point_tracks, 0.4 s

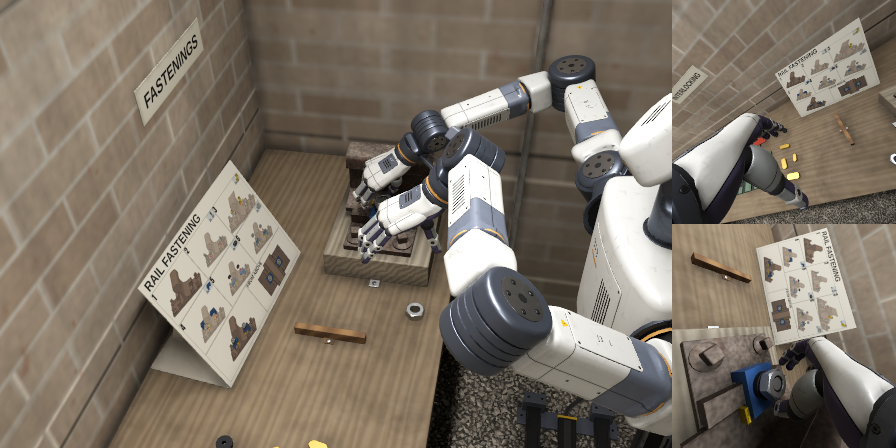R 99 -60 1663, -8 50 86, -92 30 -26, 51, tips 8 14 124, 24 81 125, 6 81 125, -10 40 66, -21 39 59. L 110 39 1189, 6 75 66, 100 0 -8, 96, tips 15 12 123, 21 -106 124, 4 -106 125, -13 -107 122, -28 -104 102. Base. Camera 1223, -6 -75 -66
0: (384.2, 169.0, 1.560)
1: (390.6, 193.2, 1.673)
2: (363.3, 202.1, 1.654)
3: (0.008, 0.014, 0.124)
4: (0.024, 0.081, 0.125)
5: (0.006, 0.081, 0.125)
6: (-0.010, 0.040, 0.066)
7: (-0.021, 0.039, 0.059)
10: (400.8, 190.8, 1.110)
11: (435.1, 246.2, 1.184)
12: (365.9, 246.1, 1.194)
13: (0.015, 0.012, 0.123)
14: (0.021, -0.106, 0.124)
15: (0.004, -0.106, 0.125)
16: (-0.013, -0.107, 0.122)
17: (-0.028, -0.104, 0.102)
base: (0.000, 0.000, 0.000)

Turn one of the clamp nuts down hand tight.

0: (376.1, 180.8, 1.531)
1: (383.8, 204.4, 1.645)
2: (354.6, 214.1, 1.625)
3: (0.018, 0.011, 0.124)
4: (0.024, 0.080, 0.125)
10: (400.5, 191.2, 1.109)
11: (434.9, 246.6, 1.184)
12: (365.6, 246.5, 1.193)
